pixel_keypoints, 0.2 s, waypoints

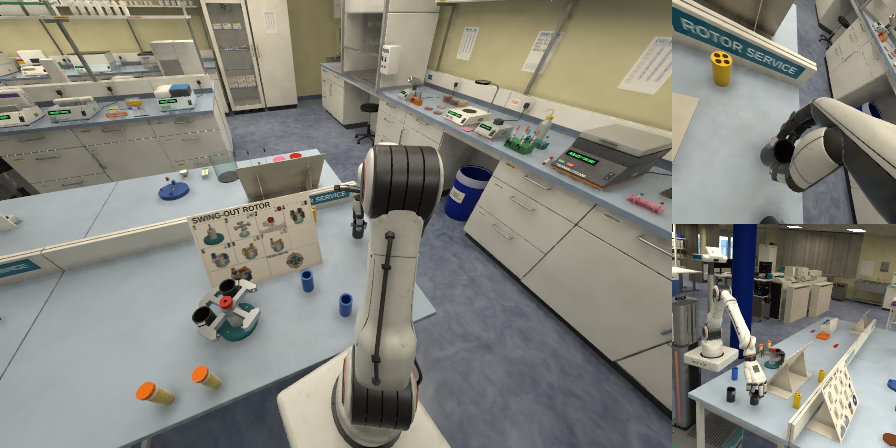R 97 -2 961, -2 86 51, 5 -51 86, 44, tips 22 36 176, 33 101 178, 8 102 178, -14 58 82, -30 58 74. Base. Camera 759, 0 -73 -68

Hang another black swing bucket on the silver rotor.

R524452480522496487521487475t502526493i498484497m500485496r499501498l500501498 B500500500
